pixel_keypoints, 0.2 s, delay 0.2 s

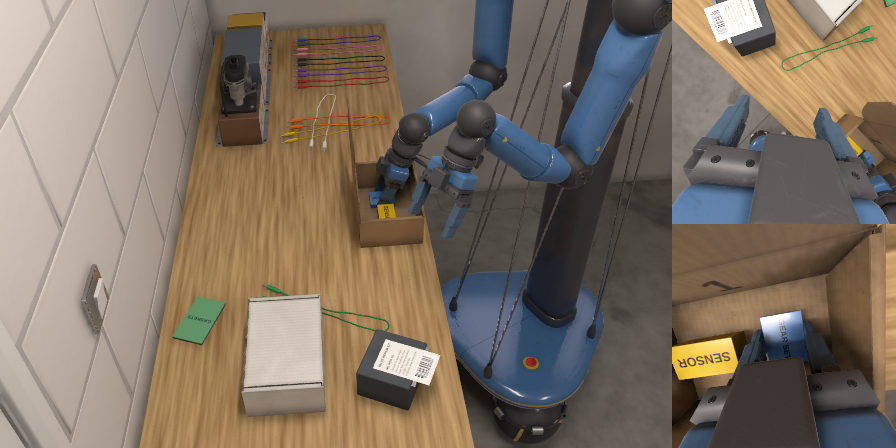R 121 -72 1834, -31 72 62, -5 -67 74, 51. L 196 -9 1423, -33 86 39, -61 -51 61, 88. Base. Camera 2056, -5 -74 -67

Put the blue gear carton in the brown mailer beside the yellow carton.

R561406501547474499543444503 L617414500 B500500500
